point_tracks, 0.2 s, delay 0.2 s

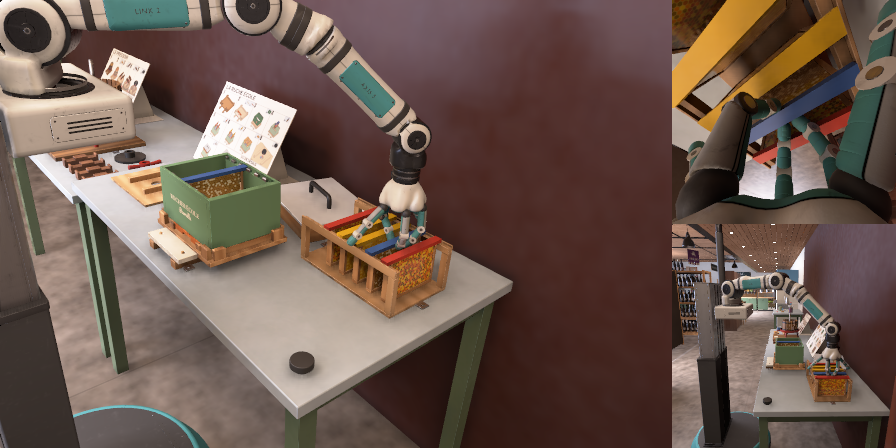R 142 36 1234, -6 89 46, 65 38 -66, 21, tips 0 -19 147, 113 -37 129, 11 15 147, -10 15 147, -112 -36 129. Base. Camera 718, 6 -89 -46
0: (402.8, 190.9, 1.179)
1: (390.3, 235.2, 1.247)
2: (403.2, 242.3, 1.220)
3: (0.000, -0.019, 0.147)
4: (0.113, -0.037, 0.129)
5: (0.011, 0.015, 0.147)
6: (-0.010, 0.015, 0.147)
7: (-0.112, -0.036, 0.129)
base: (0.000, 0.000, 0.000)

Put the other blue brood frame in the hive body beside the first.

0: (403.3, 188.5, 1.176)
1: (393.2, 234.3, 1.239)
2: (401.1, 238.6, 1.223)
3: (0.000, -0.017, 0.145)
4: (0.109, -0.035, 0.133)
5: (0.008, 0.012, 0.146)
6: (-0.009, 0.012, 0.146)
7: (-0.106, -0.034, 0.134)
